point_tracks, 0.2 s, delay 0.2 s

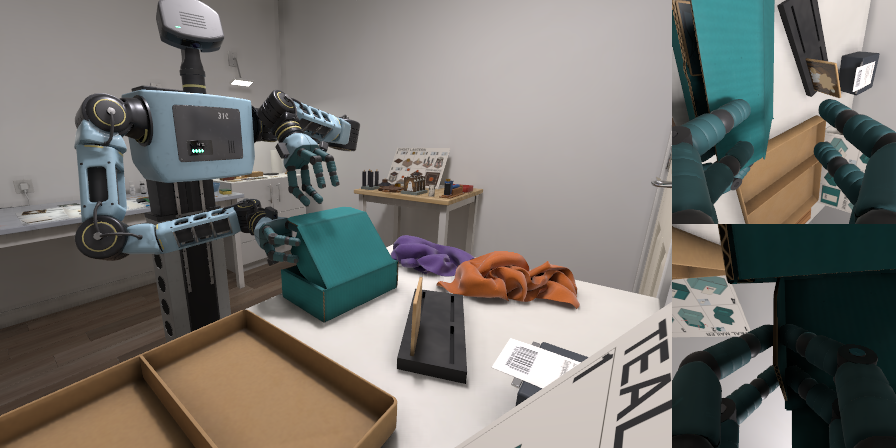R -75 50 646, 63 32 -71, 77 -22 59, 0, tips 18 -11 130, 19 3 129, -19 7 130, -19 -7 130. L -35 -71 683, 45 85 -25, 52 -49 -70, 49, tips 19 33 131, 19 -32 131, -19 -32 131, -19 32 131. Base. Camera 331, -1 -97 -25
0: (268.4, 228.1, 0.731)
1: (293.4, 249.1, 0.640)
2: (301.8, 246.4, 0.652)
3: (0.018, -0.011, 0.130)
4: (0.019, 0.003, 0.129)
5: (-0.019, 0.007, 0.130)
6: (-0.019, -0.007, 0.130)
10: (294.4, 144.5, 0.713)
11: (326.6, 180.1, 0.659)
12: (310.8, 198.3, 0.707)
13: (0.019, 0.033, 0.131)
14: (0.019, -0.032, 0.131)
15: (-0.019, -0.032, 0.131)
16: (-0.019, 0.032, 0.131)
base: (0.000, 0.000, 0.000)

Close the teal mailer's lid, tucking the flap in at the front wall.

0: (268.5, 228.9, 0.731)
1: (293.5, 250.4, 0.640)
2: (301.9, 247.7, 0.652)
3: (0.019, -0.003, 0.126)
4: (0.018, -0.008, 0.123)
5: (-0.019, -0.007, 0.123)
6: (-0.019, 0.008, 0.123)
10: (299.6, 151.7, 0.660)
11: (322.6, 206.8, 0.638)
12: (302.4, 211.6, 0.690)
15: (-0.019, -0.033, 0.131)
16: (-0.019, 0.033, 0.131)
